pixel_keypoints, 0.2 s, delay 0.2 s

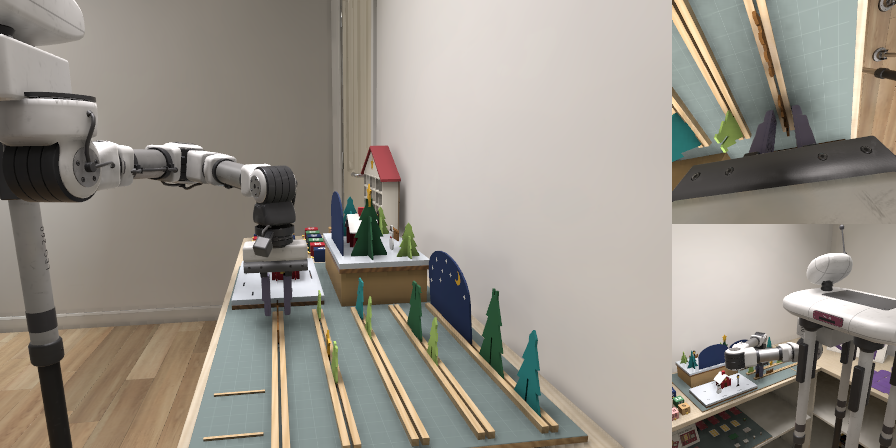R -106 152 842, 1 98 17, -99 3 -12, 24. Base. Camera 334, -1 -98 -17

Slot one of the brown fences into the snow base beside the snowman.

R439527500447623498436624502
